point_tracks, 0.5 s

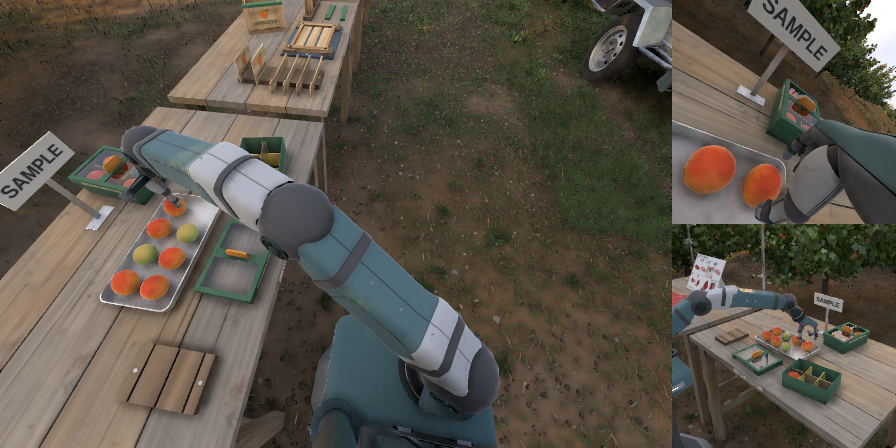R -449 -72 662, 0 54 84, -84 -46 29, 42, tips 15 8 124, 15 86 125, 6 44 74. Base. Camera 594, 0 -54 -84
0: (134.7, 162.1, 0.561)
1: (173.0, 200.8, 0.653)
2: (158.0, 190.8, 0.671)
3: (0.015, 0.008, 0.124)
4: (0.015, 0.086, 0.125)
5: (0.006, 0.044, 0.074)
base: (0.000, 0.000, 0.000)

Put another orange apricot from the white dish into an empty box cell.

0: (141.0, 168.9, 0.579)
1: (176.5, 205.0, 0.672)
2: (163.5, 196.3, 0.689)
3: (0.015, 0.013, 0.124)
4: (0.015, 0.080, 0.125)
5: (0.006, 0.044, 0.073)
